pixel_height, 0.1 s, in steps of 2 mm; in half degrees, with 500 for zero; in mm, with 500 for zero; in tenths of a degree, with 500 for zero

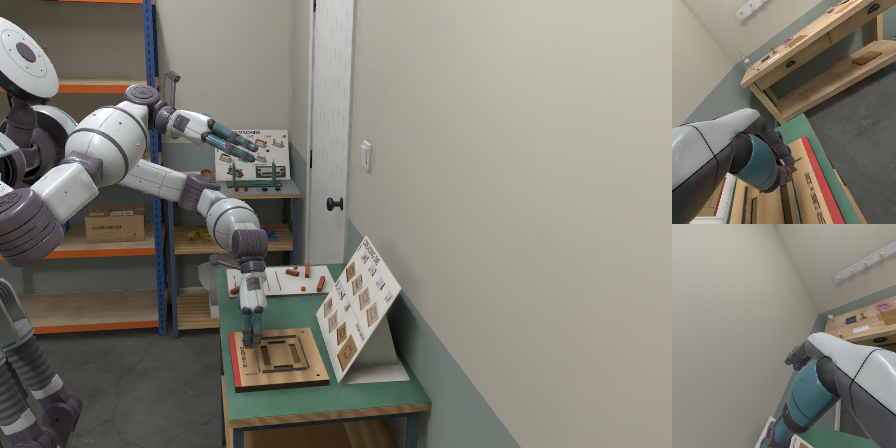R -209 293 1530, 84 43 32, 37 -2 -93, 119, tips 21 -14 152, 30 130 154, 6 130 155. L -196 812 1574, 1 100 -4, -30 4 95, 0, tips 21 -48 153, 34 -66 154, 9 -67 154. Base. Camera 1729, 1 30 95, 100 -3 0

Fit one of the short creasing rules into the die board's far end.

R241144718500500500500t500500500 L251346454499509498500t501492498i499504499m499503499 B500500500
